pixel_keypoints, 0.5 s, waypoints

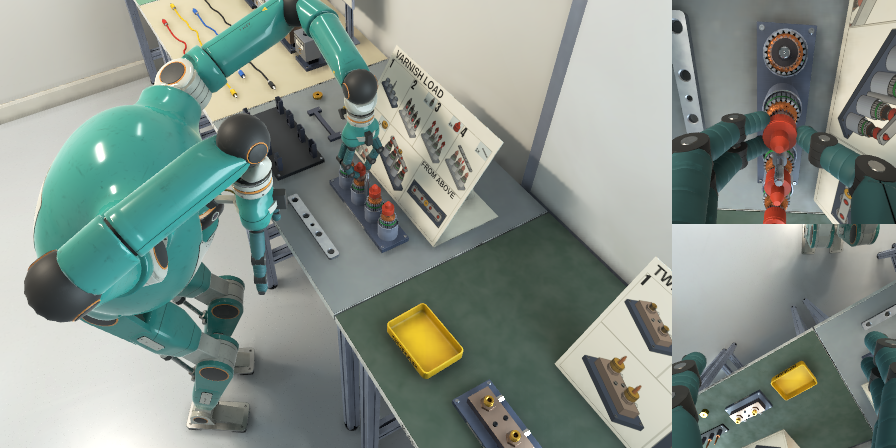R -116 39 997, 4 65 76, 1 -76 65, 126, tips 0 -75 146, 12 74 147, -12 74 147. L 60 -135 1447, 4 65 76, 88 -39 29, 20, tips 0 17 145, 12 -19 146, -12 -19 146. Base. Camera 1144, -4 -65 -76

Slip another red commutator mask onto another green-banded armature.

R419460500 L524363508528418506520423509t500496499i500503499m500503499 B500500500
